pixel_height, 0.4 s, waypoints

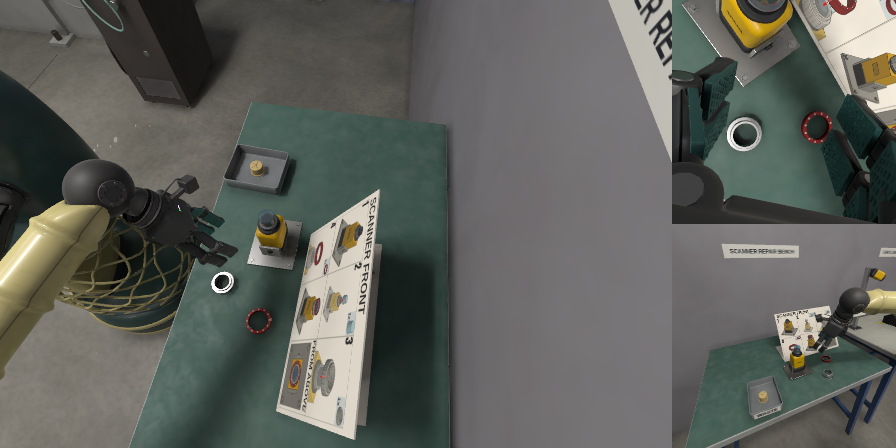R -231 617 271, 46 89 4, 49 -22 -85, 76. Camera 813, 1 89 45, 100 -2 0

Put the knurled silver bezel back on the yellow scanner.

R211266117486466535500
